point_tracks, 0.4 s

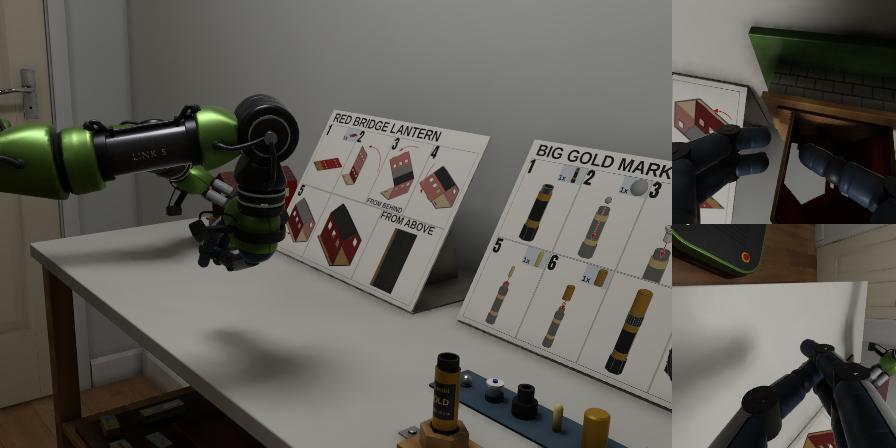R -157 63 1052, -45 52 72, -41 -84 35, 0, tips 0 26 138, 12 24 155, -12 23 155. L -193 -28 1524, 72 52 46, -49 -9 87, 22, tips 0 20 130, 12 -19 131, -12 -19 131. Base. Camera 1236, 2 -97 -26
0: (253.3, 223.2, 0.965)
1: (222.9, 275.0, 1.049)
2: (217.7, 262.4, 1.055)
3: (0.000, 0.026, 0.138)
4: (0.012, 0.024, 0.155)
5: (-0.012, 0.023, 0.155)
10: (188.7, 175.7, 1.469)
11: (233.6, 207.9, 1.542)
12: (241.7, 209.4, 1.506)
13: (0.000, 0.020, 0.130)
14: (0.012, -0.019, 0.131)
15: (-0.012, -0.019, 0.131)
base: (0.000, 0.000, 0.000)

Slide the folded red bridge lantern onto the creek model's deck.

0: (253.2, 223.1, 0.965)
1: (222.8, 274.9, 1.049)
2: (217.5, 262.3, 1.055)
3: (0.000, 0.034, 0.132)
4: (0.012, 0.018, 0.155)
5: (-0.012, 0.015, 0.153)
10: (176.0, 170.0, 1.456)
11: (222.2, 202.1, 1.530)
12: (230.1, 203.5, 1.493)
15: (-0.012, -0.020, 0.131)
